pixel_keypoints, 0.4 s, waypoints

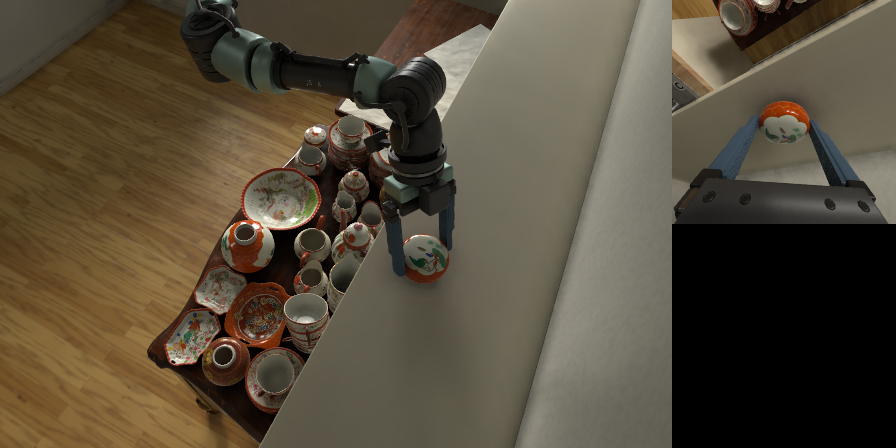R 123 43 659, 16 78 61, 86 -41 30, 71. Camera 1191, 4 -54 -84

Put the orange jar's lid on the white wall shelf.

R580443509562564511606529505
